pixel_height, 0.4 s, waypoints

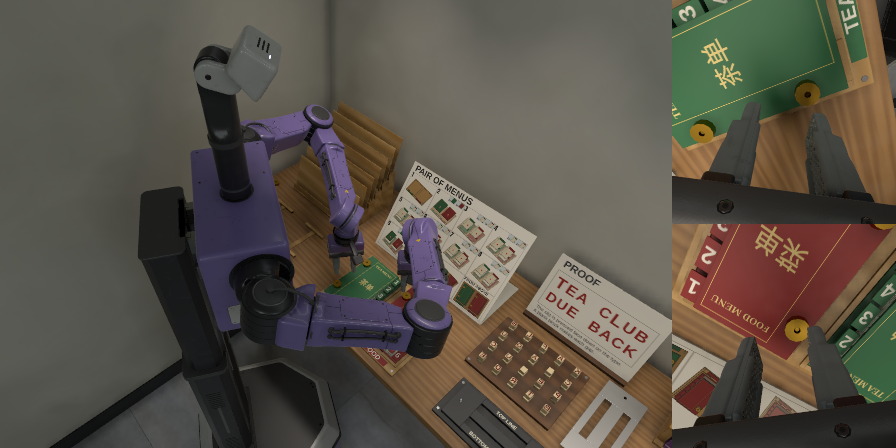R 213 1075 808, 2 100 -2, -100 2 9, 38. L 26 1072 873, -1 100 0, -99 -1 -15, 38. Base. Camera 1177, 0 72 70, 100 0 0

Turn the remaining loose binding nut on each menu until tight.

R424283150502487503500 L349251150500476499500 B500500500
